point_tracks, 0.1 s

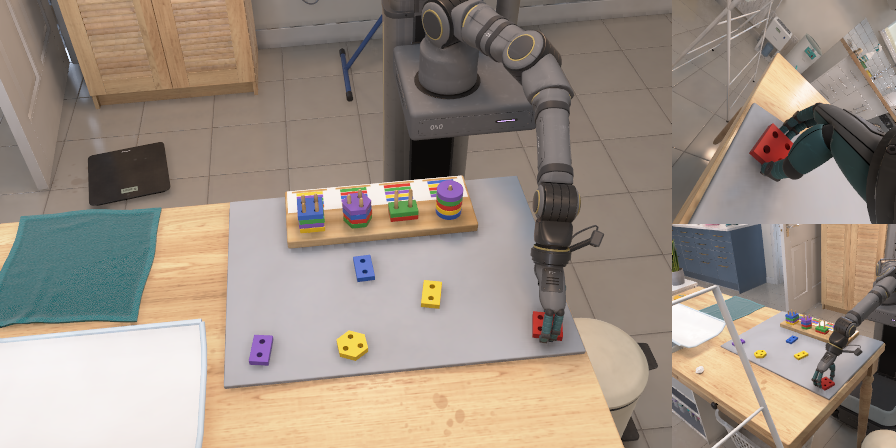R 370 174 1272, 5 71 71, -18 70 -69, 45, tips 12 9 104, 17 66 105, 3 67 105. Base. Camera 1813, -5 -71 -70
0: (558.7, 277.7, 1.188)
1: (547.2, 308.1, 1.295)
2: (547.9, 338.0, 1.250)
3: (0.012, 0.009, 0.104)
4: (0.017, 0.066, 0.105)
5: (0.003, 0.067, 0.105)
base: (0.000, 0.000, 0.000)

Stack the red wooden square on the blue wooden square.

0: (558.4, 272.4, 1.179)
1: (546.9, 306.7, 1.282)
2: (547.5, 329.7, 1.247)
3: (0.013, 0.024, 0.102)
4: (0.017, 0.057, 0.104)
5: (0.003, 0.061, 0.104)
